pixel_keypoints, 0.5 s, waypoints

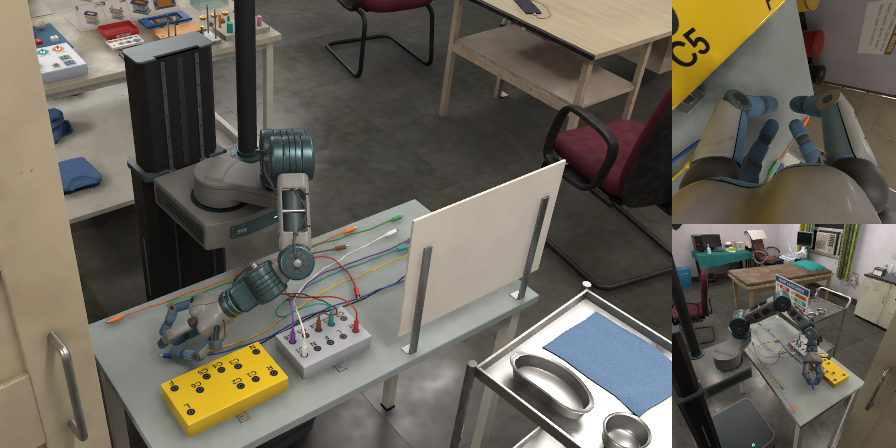R -351 250 1718, -80 50 34, -46 -86 20, 29, tips 0 -24 158, 24 0 158, 0 24 158, -24 0 158. Base. Camera 1289, 5 -80 -60

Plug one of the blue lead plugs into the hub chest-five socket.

R376643507338694506330671505t500505500i495500500m500495500r506500500 B500500500
